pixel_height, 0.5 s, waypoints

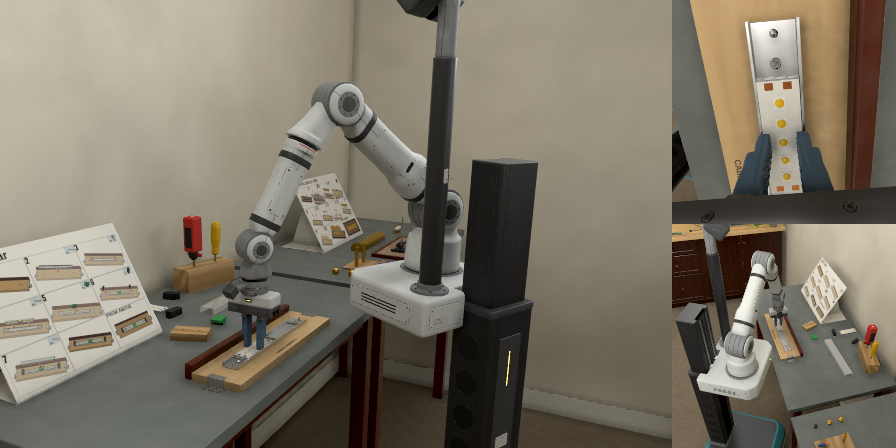R -167 545 1312, 0 100 0, -92 0 40, 22. Base. Camera 587, 1 20 98, 100 -3 0

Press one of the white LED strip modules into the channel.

R253322088502500499500 B500500500
